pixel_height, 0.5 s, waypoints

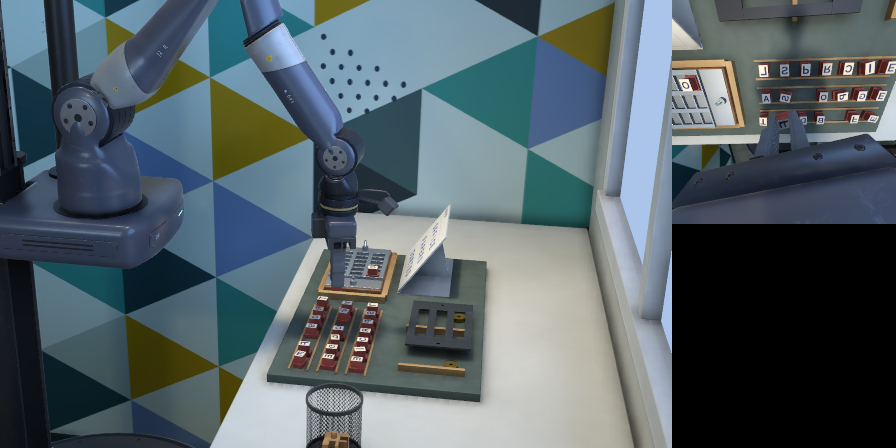R 13 687 1546, -1 100 0, 11 0 -99, 16. Base. Camera 785, 1 36 93, 100 -2 0

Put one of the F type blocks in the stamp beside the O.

R360256097500621500495 B500500500
